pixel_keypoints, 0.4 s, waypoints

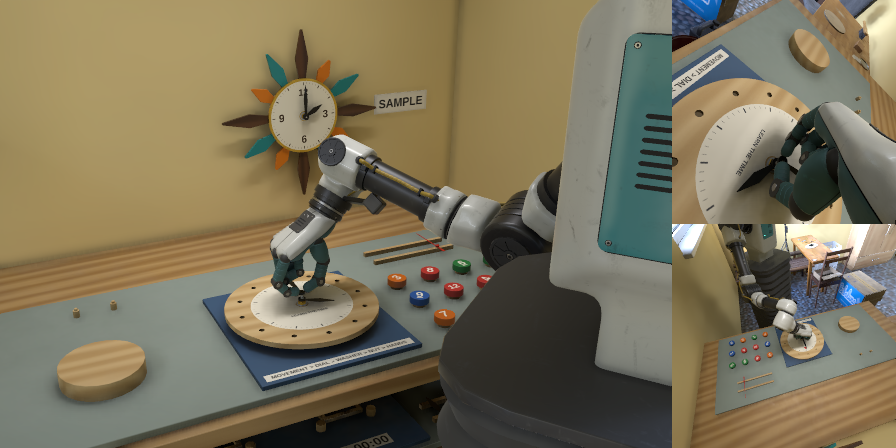R -58 115 1159, 0 93 37, -87 18 -46, 1, tips 18 34 107, 19 57 108, 7 45 63, -10 42 56, -22 42 51. Base. Camera 590, 0 -93 -37

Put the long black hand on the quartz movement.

R463508502468608501459612503t501505497i501494497m500500500r500500500l501500501 B500500500
